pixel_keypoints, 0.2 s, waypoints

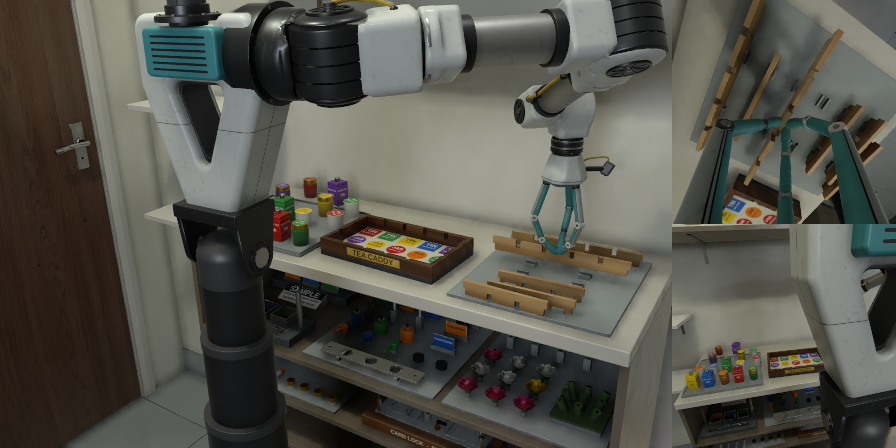R 454 51 1328, 4 93 36, -58 31 -75, 2, tips 0 -9 197, 4 5 197, -4 5 197. Base. Camera 604, -4 -93 -36

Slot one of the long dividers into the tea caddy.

R713432500715507515703525485t500534483i466472476m534472476
